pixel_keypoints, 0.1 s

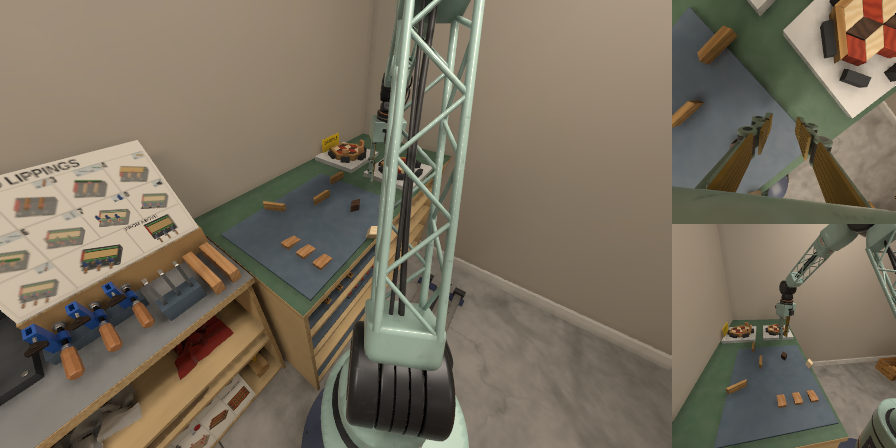R 188 -215 989, -3 72 69, 100 -2 5, 47. Base. Head -52 41. Camera 601, 0 -75 -66

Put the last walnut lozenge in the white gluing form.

R537393467526432472542433468 B500500500
